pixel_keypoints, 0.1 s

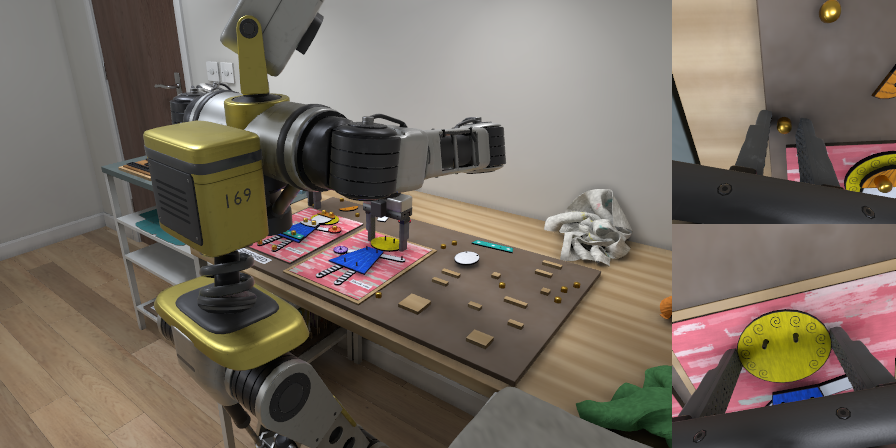R 124 40 1215, 3 92 40, 75 24 -61, 83. L -64 -61 1482, 3 92 40, 55 31 -77, 25. Base. Camera 555, -3 -92 -40

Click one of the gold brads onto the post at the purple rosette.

R550455502531515504569534498 L475410501479470507476468494 B500500500
